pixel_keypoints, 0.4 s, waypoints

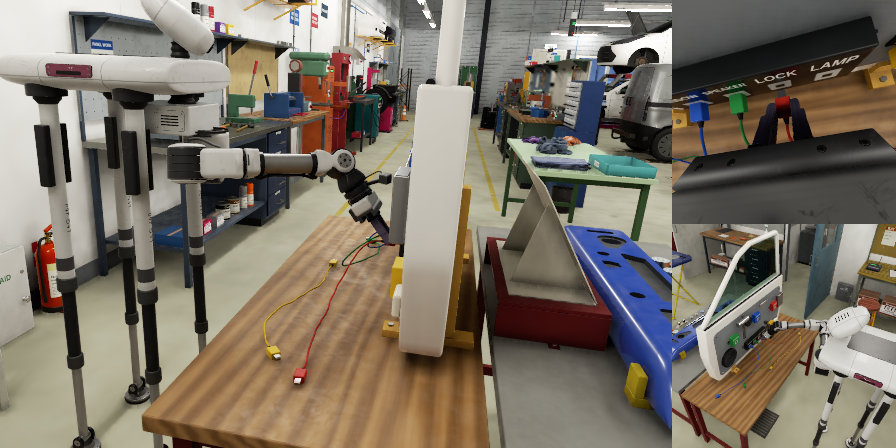R 132 35 1297, 56 83 10, -22 26 -94, 19. Base. Camera 546, 4 -96 -28

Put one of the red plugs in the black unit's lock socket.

R528461499555519491554521505 B500500500
